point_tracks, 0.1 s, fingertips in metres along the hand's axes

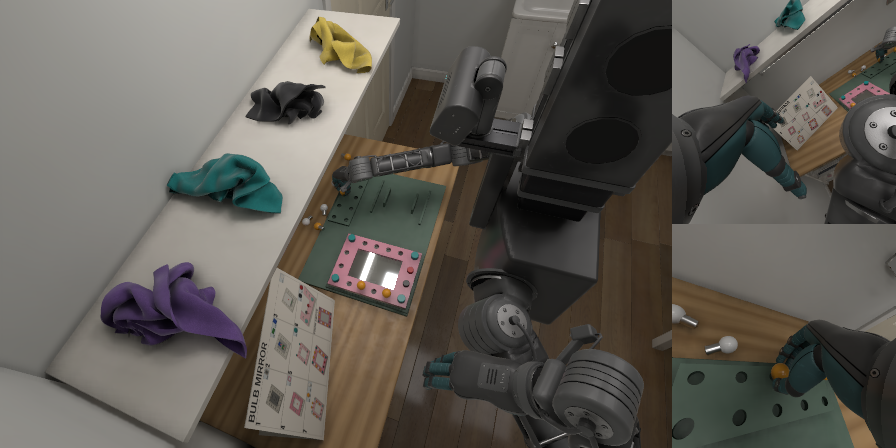R 29 -134 1509, 11 54 84, -63 -61 48, 22, tips 15 27 124, 24 64 125, 6 65 125, -10 40 65. L 214 252 617, 11 54 84, 93 25 -28, 96, tips 15 12 123, 21 -106 124, 4 -106 125, -13 -107 122. Base. Camera 1250, -11 -54 -84
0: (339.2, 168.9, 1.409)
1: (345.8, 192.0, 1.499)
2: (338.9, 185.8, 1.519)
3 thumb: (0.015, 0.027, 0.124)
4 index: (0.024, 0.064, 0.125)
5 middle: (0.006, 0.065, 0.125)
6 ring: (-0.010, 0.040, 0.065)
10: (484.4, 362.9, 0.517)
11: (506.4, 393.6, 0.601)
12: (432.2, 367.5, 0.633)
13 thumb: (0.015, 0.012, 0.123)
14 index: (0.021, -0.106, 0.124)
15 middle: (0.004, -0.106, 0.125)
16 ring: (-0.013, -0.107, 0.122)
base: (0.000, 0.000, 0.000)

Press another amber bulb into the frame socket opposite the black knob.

0: (339.1, 168.4, 1.406)
1: (344.4, 190.4, 1.500)
2: (340.1, 186.5, 1.512)
3 thumb: (0.016, 0.042, 0.120)
4 index: (0.023, 0.056, 0.123)
5 middle: (0.006, 0.058, 0.123)
6 ring: (-0.010, 0.040, 0.062)
